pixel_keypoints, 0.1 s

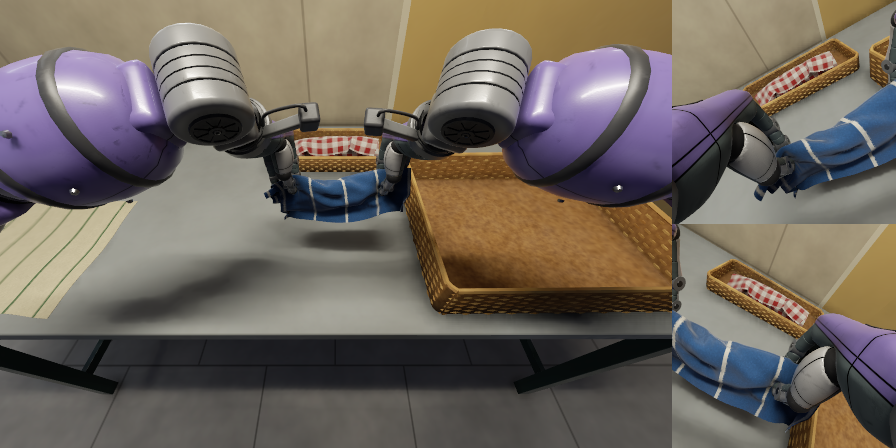R 81 -63 432, -13 65 75, 0 -75 66, 2, tips 16 40 122, 21 57 124, 4 57 124, -12 54 122. L -73 -65 429, 13 65 75, 4 75 -66, 0, tips 15 -42 123, 21 -55 126, 4 -52 125, -13 -47 121. Base. Head 0 49. Camera 460, 0 -66 -75

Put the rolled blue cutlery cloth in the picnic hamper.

R571341500547447504547437496t500505499i500496498m500500500r500500500 L432337500t503480491i499516494m500507497r500500500 B500493501
